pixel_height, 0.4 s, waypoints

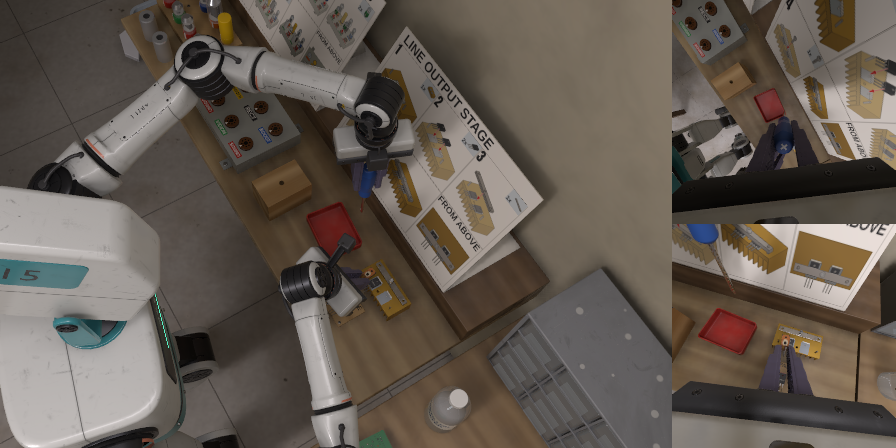R 100 1330 480, 42 85 33, 64 -1 -77, 12. L 105 1171 614, 0 100 1, 99 0 17, 27. Base. Camera 1415, 4 91 41, 100 -4 0

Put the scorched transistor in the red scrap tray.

R336232071492459509498 L366180244500500500473 B500500500
